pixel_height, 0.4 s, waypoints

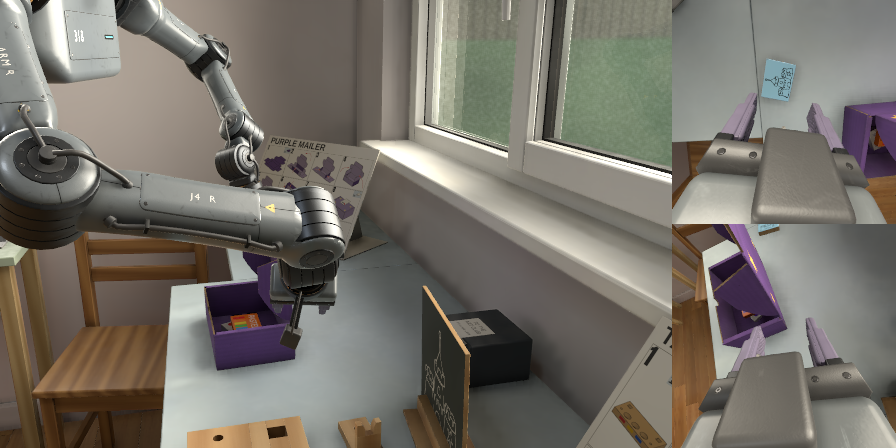R -59 397 888, -10 64 76, 99 7 7, 60. L -148 436 1283, 34 94 1, 3 0 -100, 73. Base. Camera 525, 0 29 96, 100 1 0

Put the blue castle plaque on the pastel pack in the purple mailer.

R300303128 L281253070500502500500 B500500500
